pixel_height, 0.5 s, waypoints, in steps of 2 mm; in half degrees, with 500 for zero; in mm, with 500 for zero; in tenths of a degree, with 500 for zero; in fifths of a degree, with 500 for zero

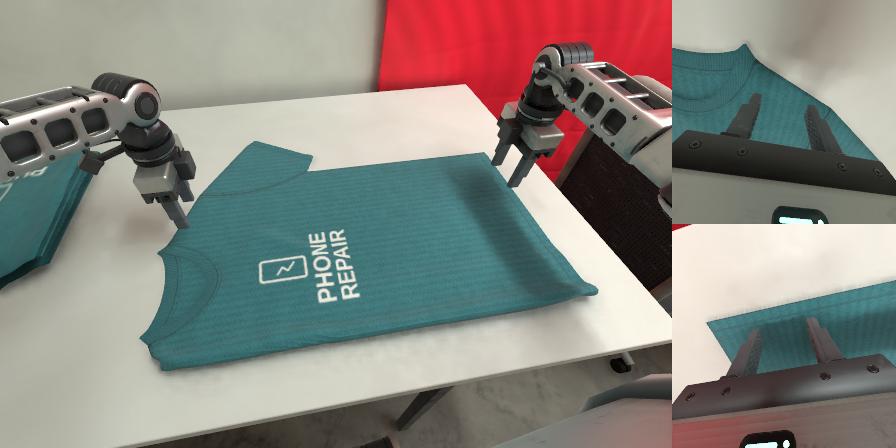R 343 431 502, 0 100 0, 17 0 -99, 56. L -274 430 396, 0 100 0, -17 0 99, 56. Base. Head -16 50. Camera 1275, 0 77 64, 100 0 0

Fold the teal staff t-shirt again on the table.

R500179408501500500500 L189217408501500500500 B500500500
